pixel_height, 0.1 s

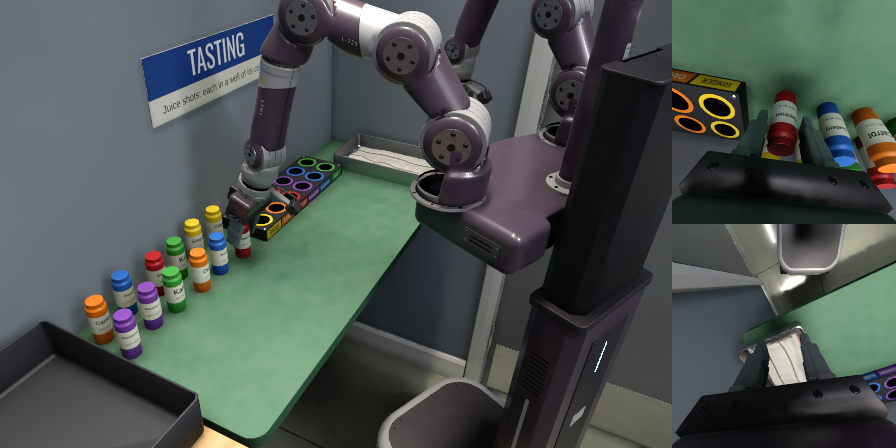R 296 556 1277, 0 100 0, -67 0 -74, 44. L -193 648 969, -30 94 17, -47 1 -88, 45. Base. Camera 706, 1 54 84, 100 -2 0

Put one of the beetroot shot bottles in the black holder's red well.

R448137150 L240232058499500500497 B500500500
